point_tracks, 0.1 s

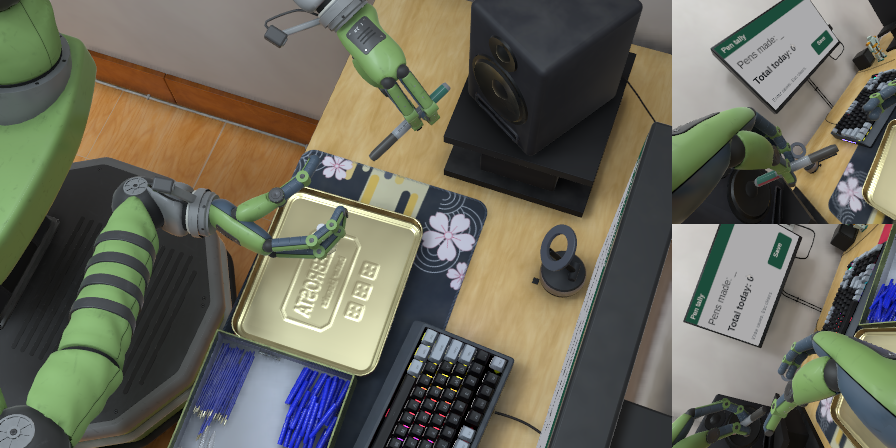R -17 -45 1226, 87 -48 -3, 46 85 -24, 64, tips 15 2 145, 23 81 144, 6 81 144. L 100 -143 1224, 49 54 69, -47 -50 73, 9, tips 14 -30 146, 23 -53 144, 6 -55 144. Camera 1309, -11 -39 -91
0: (241.0, 232.8, 1.230)
1: (307.0, 161.1, 1.236)
2: (336.7, 215.6, 1.216)
3: (0.015, 0.002, 0.145)
4: (0.023, 0.081, 0.144)
5: (0.006, 0.081, 0.144)
10: (369.2, 50.9, 1.141)
11: (406.7, 107.6, 1.234)
12: (418.7, 116.8, 1.213)
13: (0.014, -0.030, 0.146)
14: (0.023, -0.053, 0.144)
15: (0.006, -0.055, 0.144)

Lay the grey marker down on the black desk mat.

0: (204.9, 276.0, 1.181)
1: (264.2, 198.4, 1.224)
2: (304.4, 249.8, 1.191)
3: (0.015, -0.002, 0.145)
4: (0.023, 0.084, 0.144)
5: (0.006, 0.084, 0.143)
10: (396.6, 100.2, 1.136)
11: (422.1, 151.2, 1.236)
12: (433.0, 157.6, 1.224)
13: (0.017, -0.051, 0.144)
14: (0.020, -0.038, 0.137)
15: (0.005, -0.046, 0.139)
